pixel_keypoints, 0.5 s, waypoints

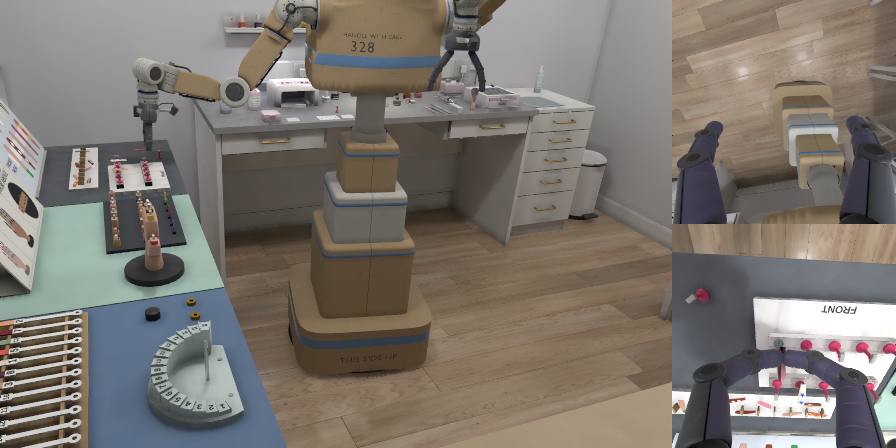R -568 -223 1757, -13 91 39, 36 41 -83, 0, tips 0 -8 130, 0 6 130. L 325 -371 1569, -5 90 43, -98 3 -17, 126, tips 0 75 146, 0 -74 147. Base. Camera 1412, 5 -90 -43

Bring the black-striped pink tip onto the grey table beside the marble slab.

R306323530304379528305382528t500501500i500499499 L625225500 B500500500
